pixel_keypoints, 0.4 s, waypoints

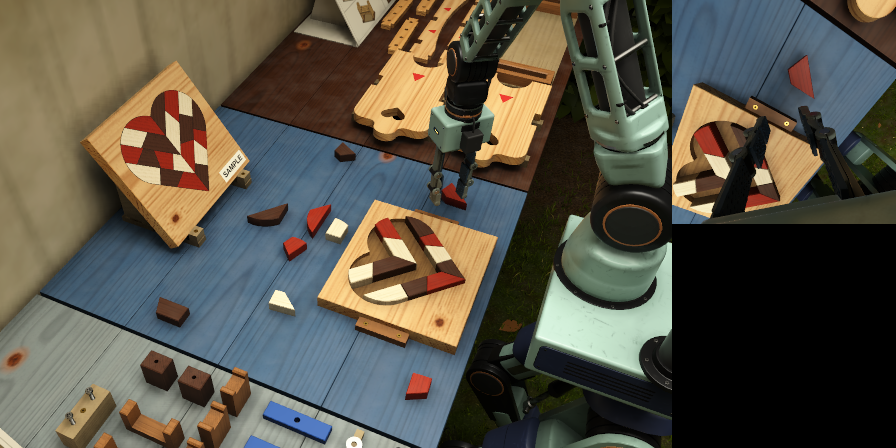R 216 -65 1270, -1 71 70, 93 -25 26, 44. Base. Camera 1735, 1 -70 -71

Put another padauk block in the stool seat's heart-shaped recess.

R624355538602434536630422536 B500500500
